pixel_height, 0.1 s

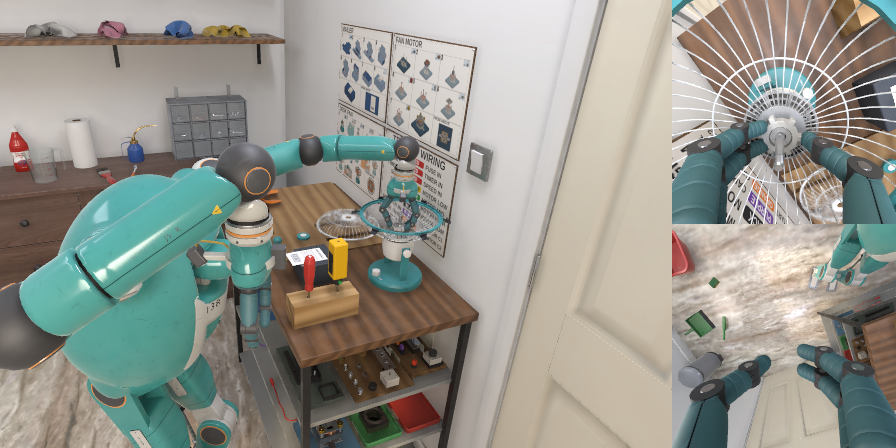R -101 434 535, 0 100 -1, -4 1 100, 28, tips 0 -23 146, 12 22 147, -12 22 146. L 211 626 1281, 0 100 1, -99 0 16, 34, tips 0 27 145, 12 -25 145, -12 -24 146. Base. Camera 821, 1 44 90, 100 -3 0

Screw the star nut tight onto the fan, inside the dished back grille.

R254327387500500500501t500500500i500500500m500500500 L398222197500500500501t500502500i500498500m500498500 B500500500
